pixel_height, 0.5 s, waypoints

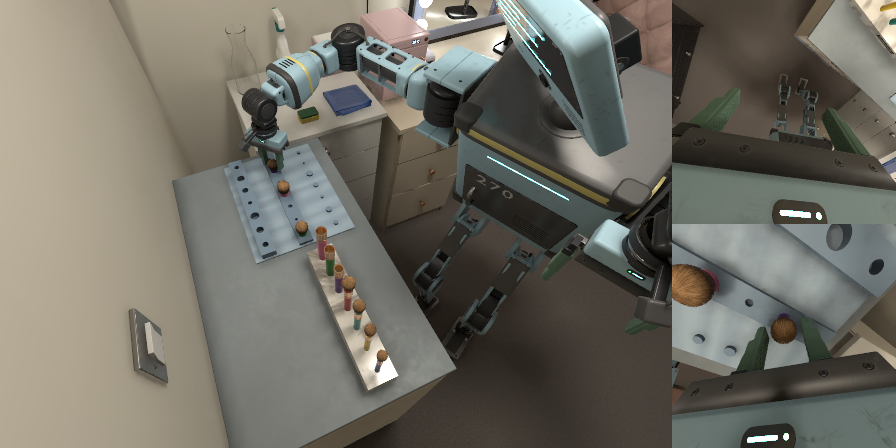R -204 771 776, 1 100 0, -91 1 41, 43. L 361 476 203, 0 100 0, -73 0 69, 110. Base. Camera 818, -1 82 58, 100 1 0

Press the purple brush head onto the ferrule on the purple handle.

R272163045500500500460 L590296342 B500500500
